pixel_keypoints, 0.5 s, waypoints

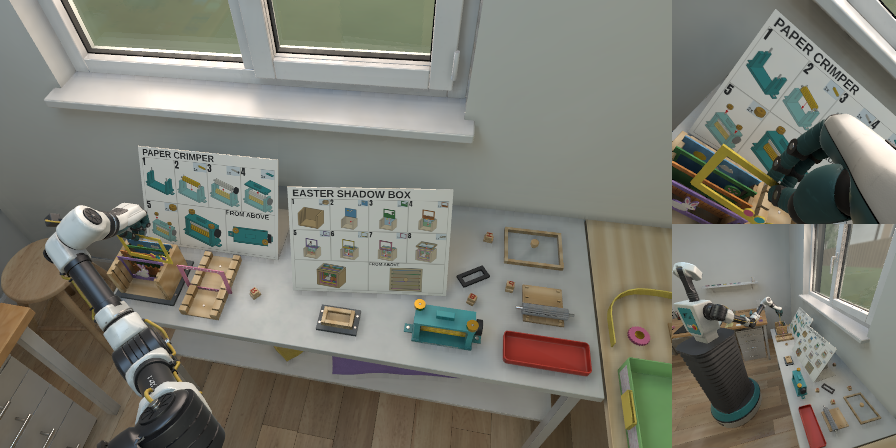R -505 27 1269, 9 56 83, 22 -82 53, 0, tips 15 41 124, 23 54 125, 6 52 126, -10 42 56, -22 42 51. Base. Camera 1202, -7 -63 -78

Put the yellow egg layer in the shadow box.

R262486505283532503288519506t502515494i499493497m499492495r500500500l500500500 B500500500
